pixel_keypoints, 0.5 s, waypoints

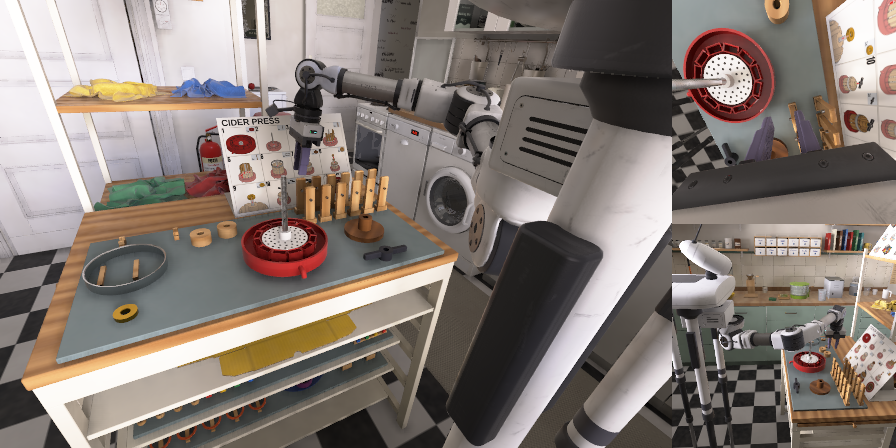R -94 -147 833, -18 88 43, -40 -47 79, 30. Base. Camera 477, 5 -87 -49

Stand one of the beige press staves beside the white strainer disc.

R474365543475435554470426544 B500500500
